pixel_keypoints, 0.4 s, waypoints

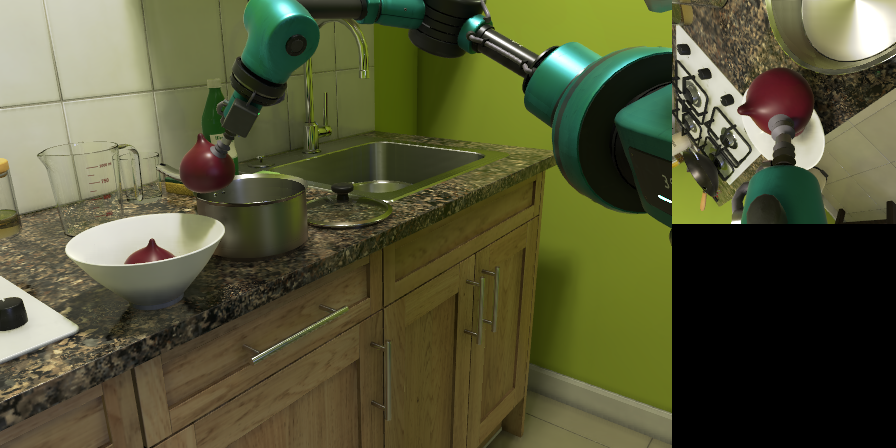R -154 -93 766, -50 73 46, 86 41 30, 0. Camera 323, -3 -95 -32

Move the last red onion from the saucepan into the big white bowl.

R398334497345445472359454478
